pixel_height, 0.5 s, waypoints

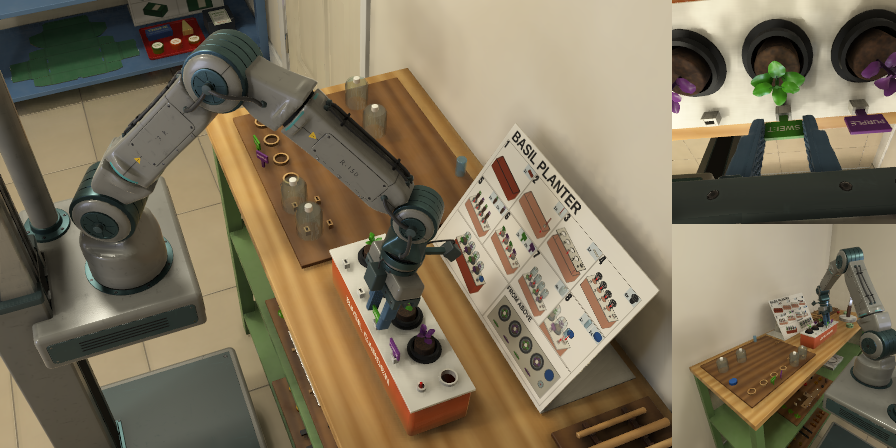R 56 1048 783, -24 97 -9, 36 0 -93, 33. Base. Camera 1174, -1 73 69, 100 1 0

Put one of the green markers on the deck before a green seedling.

R378312126500500501513 B500500500
